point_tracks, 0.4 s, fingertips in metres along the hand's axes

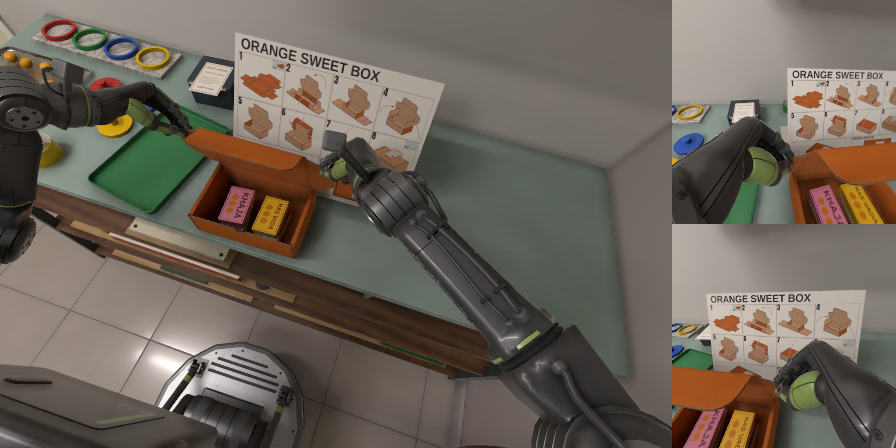R -17 -100 572, -63 8 77, 42 -80 43, 0, tips 15 41 123, 22 52 125, 4 55 125, -12 58 121, -27 52 110. L -291 -178 594, 60 43 68, -13 88 -45, 0, tips 15 -42 123, 22 -53 125, 3 -56 125, -12 -59 120, -28 -51 109. Base. Camera 1510, 6 -46 -89
0: (373.2, 151.1, 0.480)
1: (323.1, 172.2, 0.568)
2: (327.8, 164.2, 0.577)
3 thumb: (0.015, 0.041, 0.123)
4 index: (0.022, 0.052, 0.125)
5 middle: (0.004, 0.055, 0.125)
6 ring: (-0.012, 0.058, 0.121)
7 little: (-0.027, 0.052, 0.110)
10: (113.3, 82.2, 0.513)
11: (179.5, 132.9, 0.589)
12: (183.2, 125.0, 0.598)
13 thumb: (0.015, -0.042, 0.123)
14 index: (0.022, -0.053, 0.125)
15 middle: (0.003, -0.056, 0.125)
16 ring: (-0.012, -0.059, 0.120)
17 little: (-0.028, -0.051, 0.109)
base: (0.000, 0.000, 0.000)

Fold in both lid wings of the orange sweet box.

0: (371.3, 154.4, 0.477)
1: (322.3, 173.4, 0.568)
2: (327.7, 165.8, 0.576)
3 thumb: (0.020, 0.075, 0.104)
4 index: (0.019, 0.031, 0.115)
5 middle: (0.005, 0.045, 0.119)
6 ring: (-0.012, 0.055, 0.120)
7 little: (-0.027, 0.051, 0.110)
10: (111.4, 84.8, 0.510)
11: (179.2, 133.6, 0.588)
12: (182.4, 125.4, 0.598)
13 thumb: (0.020, -0.076, 0.103)
14 index: (0.019, -0.032, 0.114)
15 middle: (0.005, -0.045, 0.120)
16 ring: (-0.012, -0.058, 0.120)
